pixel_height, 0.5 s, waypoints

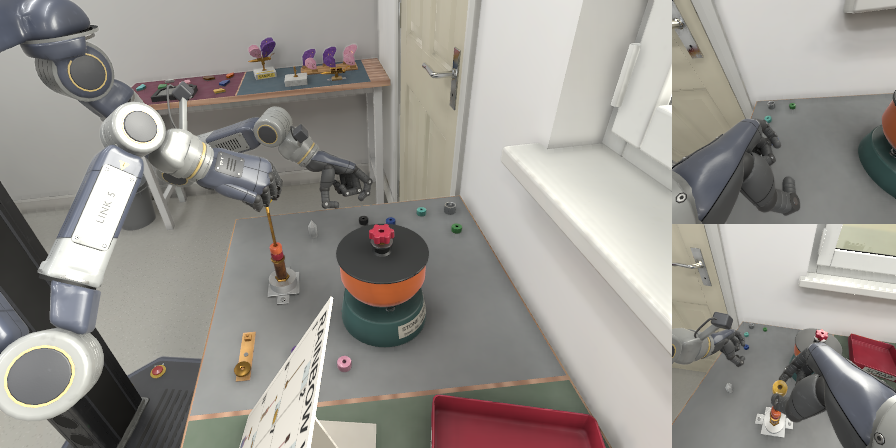R -156 361 603, 7 87 49, 99 -1 -13, 9, tips 15 29 124, 15 62 125, 7 45 63, -10 43 56, -22 42 51. L -11 492 748, 19 87 -46, -92 0 -39, 29, tips 16 -16 107, 16 -77 108, 6 -43 74, -10 -40 66, -21 -39 60. Base. Camera 585, -5 58 81, 100 8 0

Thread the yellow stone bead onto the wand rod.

R268215180499500501491t502514496i502486496m500500500r500500500l500500500 L349205093500500500501t500500501i500500500m500500500r500500499l500500500 B500500500
